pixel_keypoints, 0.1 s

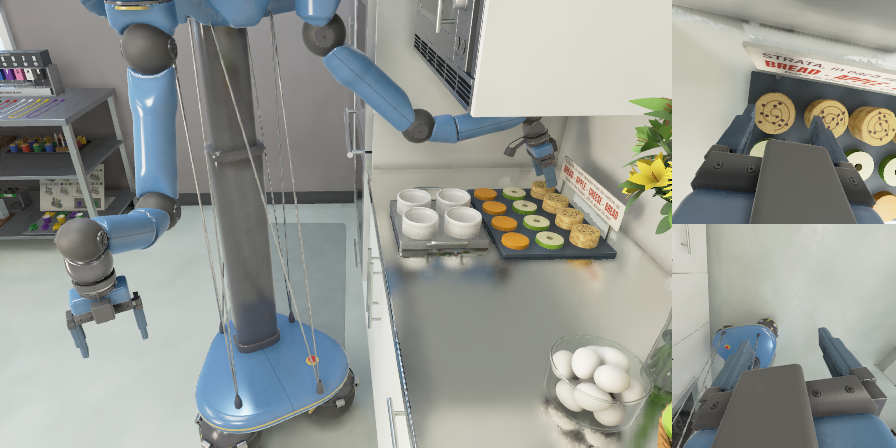R -422 220 900, 1 87 50, -89 24 -40, 94. L 640 -143 1437, 40 80 45, -1 49 -87, 78. Base. Camera 680, -1 -87 -50

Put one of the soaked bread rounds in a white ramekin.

R263595500 L700376508714436509702416508 B500500500
